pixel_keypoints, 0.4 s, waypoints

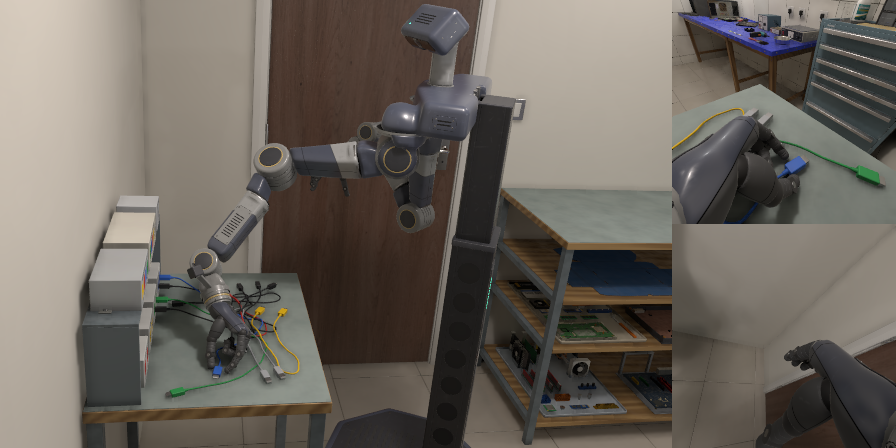R -20 -111 2238, -8 93 36, -95 -18 26, 96, tips 15 -12 123, 21 106 124, 4 106 125, -13 107 122, -28 104 102. L -246 302 1454, -26 92 -30, -95 -18 26, 12, tips 16 -28 124, 16 -66 125, 7 -43 68, -10 -42 61, -22 -40 56. Base. Camera 834, 8 -93 -36

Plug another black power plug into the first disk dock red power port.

R496396500 L403604490381682490392687491t499494499i500503499m499499505r500502504l501501502 B500500500
